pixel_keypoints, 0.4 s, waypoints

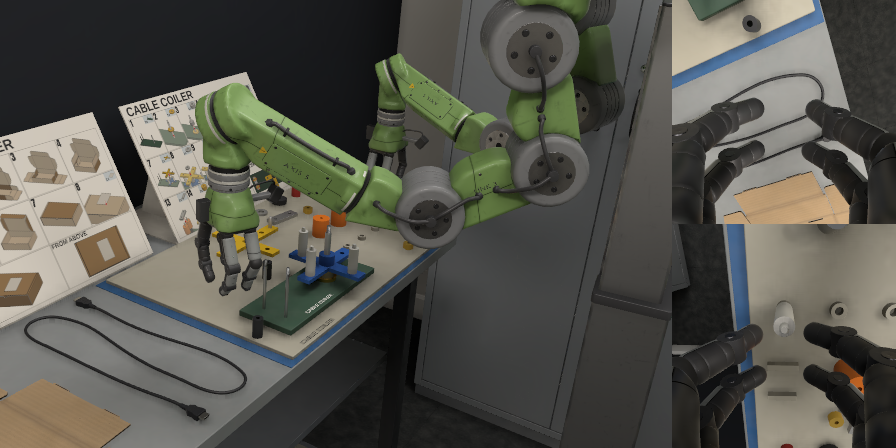R 108 -83 1790, -7 91 41, -48 33 -81, 29, tips 18 -23 146, 18 23 146, -18 23 146, -18 -22 146. L -163 81 1206, -6 91 41, 57 37 -73, 30, tips 18 23 147, 18 -23 147, -18 -23 146, -18 23 147. Base. Camera 737, 7 -91 -41

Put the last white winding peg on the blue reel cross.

R551385507551455507541465507t500500500i500500500m500500500r500500500 L393469500401590499383567501t500500500i500500500m500500500r500500500 B500500500
